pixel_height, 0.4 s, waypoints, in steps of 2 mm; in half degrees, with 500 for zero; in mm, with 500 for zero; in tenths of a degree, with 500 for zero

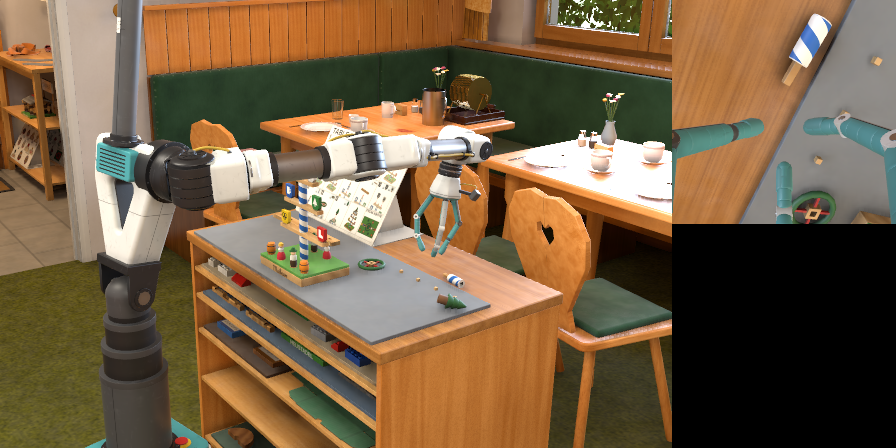R 252 800 2133, -18 98 -10, -85 -21 -48, 42, tips 0 -28 200, 24 13 199, -24 14 199. Base. Camera 1628, 0 32 95, 100 0 0

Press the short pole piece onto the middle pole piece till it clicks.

R431248415500500500501t500500500i500500500m499500500 B492447503
